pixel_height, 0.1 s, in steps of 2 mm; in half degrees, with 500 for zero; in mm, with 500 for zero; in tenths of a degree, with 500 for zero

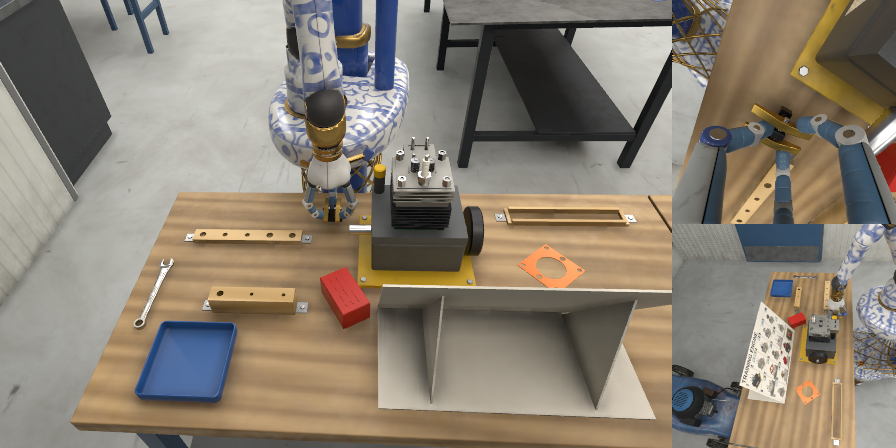R -37 659 717, 0 100 0, -5 0 -100, 33, tips 0 -21 144, 23 11 145, -23 12 146. Base. Camera 1450, -3 70 71, 100 4 0

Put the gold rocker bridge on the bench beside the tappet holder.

R331213389500500500485t500510496i479492490m522492490 B500500500
